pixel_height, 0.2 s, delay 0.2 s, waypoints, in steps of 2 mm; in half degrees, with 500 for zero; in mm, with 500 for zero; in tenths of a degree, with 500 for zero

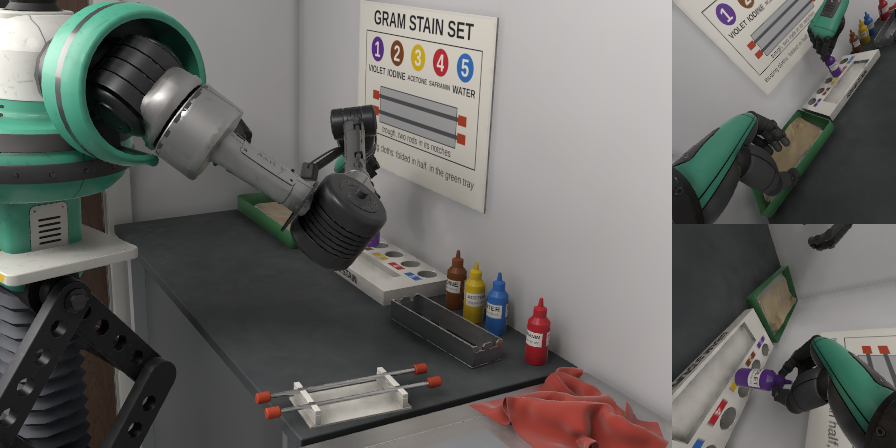R 70 436 1500, 50 83 27, -46 -1 89, 5, tips 15 32 124, 15 60 125, 7 45 62, -10 43 56, -22 42 51. L -210 406 1698, 24 97 0, -97 24 -1, 34, tips 15 -23 124, 21 -72 125, 4 -72 125, -13 -72 122, -27 -74 109. Base. Camera 1422, 0 31 95, 100 -1 0

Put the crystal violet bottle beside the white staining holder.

R358192493501500499495t501513496i502487495m500500500r501500500l501499501 L227155508500499499501t500500500i500500500m500500500r500500500l500500500 B500500500
